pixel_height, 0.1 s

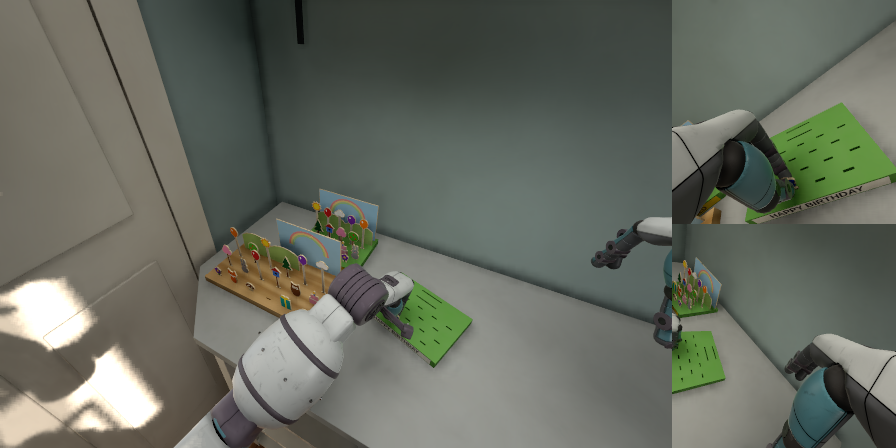R 444 361 305, 0 100 0, 13 0 99, 119, tips 21 -14 152, 30 130 154, 6 130 155. L 143 634 469, 9 99 13, -58 15 -80, 0, tips 22 -50 153, 25 -68 155, 9 -56 79. Base. Head 7 37. Camera 684, 0 61 79, 100 0 0

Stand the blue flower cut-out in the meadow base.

R632291323 L393312050t502490497i502511496m500500500
